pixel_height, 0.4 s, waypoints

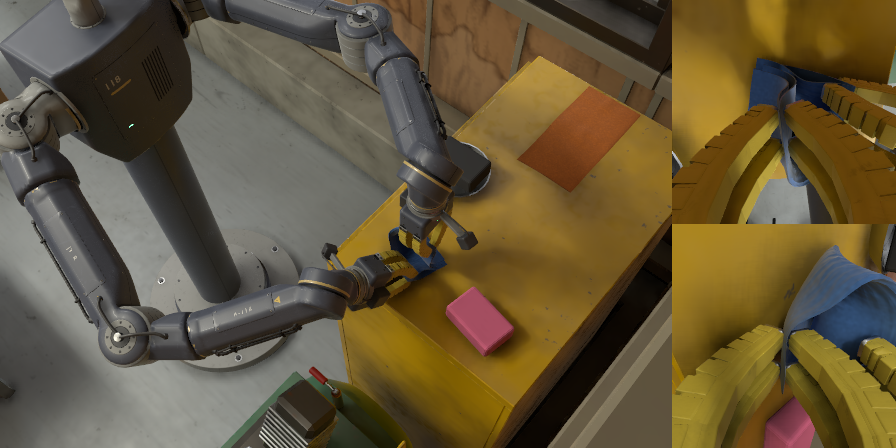R 48 1217 588, 61 64 46, 51 -77 39, 2. L 83 1167 620, 0 100 0, -65 0 -76, 2. Camera 1237, -6 87 50, 100 7 0

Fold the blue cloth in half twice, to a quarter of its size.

R405270024500500500515 L423243070500500500499
